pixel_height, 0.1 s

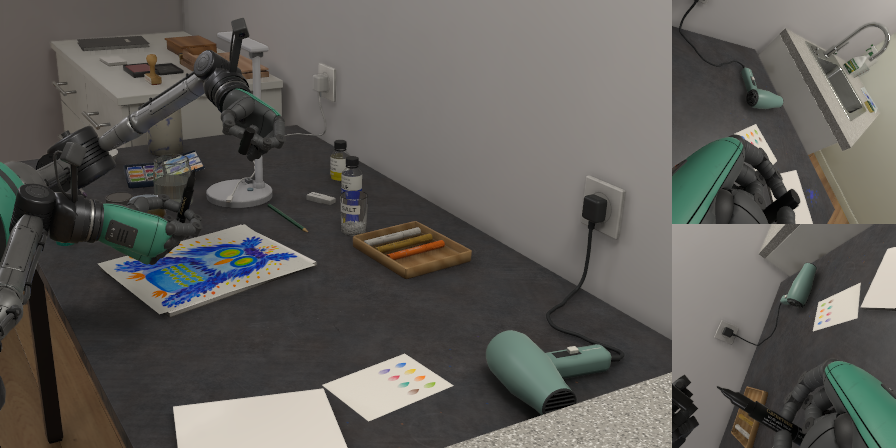R -211 473 1210, 52 7 85, 78 36 -50, 1, tips 18 35 105, 19 57 108, 6 45 63, -10 42 56, -22 42 51. L -128 382 1255, -19 18 -96, -93 -35 12, 2, tips 18 -34 106, 18 -57 108, 6 -45 63, -10 -43 56, -22 -42 51. Camera 666, 0 38 93, 100 -1 0

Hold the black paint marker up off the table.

R187207196504503500499t502514493i502485490m500500500r500500500l500500500 L248140287497498501498t501486493i503515491m500500500r500500500l501501500
